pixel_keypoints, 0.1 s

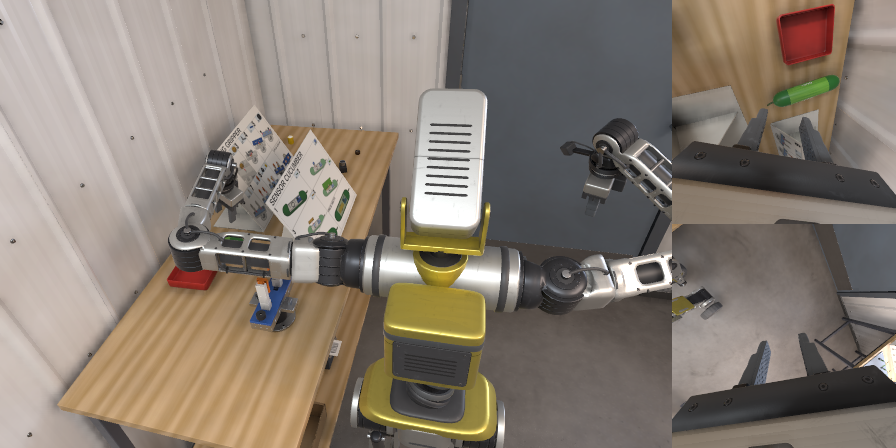R 593 -48 1093, 23 57 79, 53 -75 39, 40. L -321 -31 1382, -12 60 79, -79 -53 29, 45. Base. Camera 1883, -7 -77 -63

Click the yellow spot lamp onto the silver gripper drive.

R766416501751482501759453501 L386442501381474501397491501 B552500501
